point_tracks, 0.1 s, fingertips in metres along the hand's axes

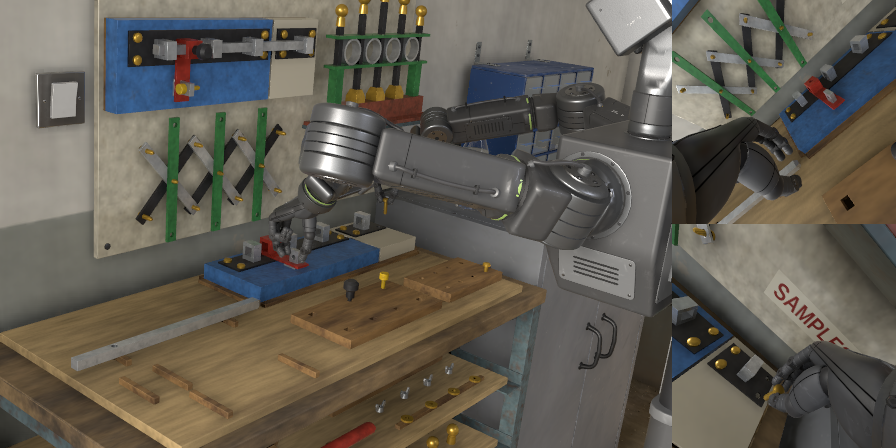R 109 -57 1919, -10 95 31, -76 -27 59, 9, tips 13 26 105, 20 47 106, 5 48 106, -8 36 47, -18 35 43. L -73 49 1493, -8 95 31, 76 26 -59, 27, tips 13 -20 104, 20 -59 105, 6 -59 105, -8 -33 55, -18 -33 50. Base. Camera 636, 9 -95 -30
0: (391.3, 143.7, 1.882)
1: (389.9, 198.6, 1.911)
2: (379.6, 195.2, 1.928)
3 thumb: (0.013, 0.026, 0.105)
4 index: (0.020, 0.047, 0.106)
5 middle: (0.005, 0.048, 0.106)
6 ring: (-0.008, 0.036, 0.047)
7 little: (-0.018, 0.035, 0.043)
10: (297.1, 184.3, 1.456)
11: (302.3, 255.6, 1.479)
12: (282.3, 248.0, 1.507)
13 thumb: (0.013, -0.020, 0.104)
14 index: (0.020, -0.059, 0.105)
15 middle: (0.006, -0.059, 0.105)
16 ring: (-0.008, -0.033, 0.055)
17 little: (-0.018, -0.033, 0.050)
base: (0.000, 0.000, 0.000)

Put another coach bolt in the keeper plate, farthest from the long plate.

0: (385.4, 154.5, 1.897)
1: (382.0, 208.0, 1.929)
2: (374.9, 205.6, 1.941)
3 thumb: (0.013, 0.037, 0.102)
4 index: (0.019, 0.043, 0.104)
5 middle: (0.005, 0.043, 0.103)
10: (297.1, 184.3, 1.456)
11: (302.4, 255.6, 1.479)
12: (282.3, 248.0, 1.507)
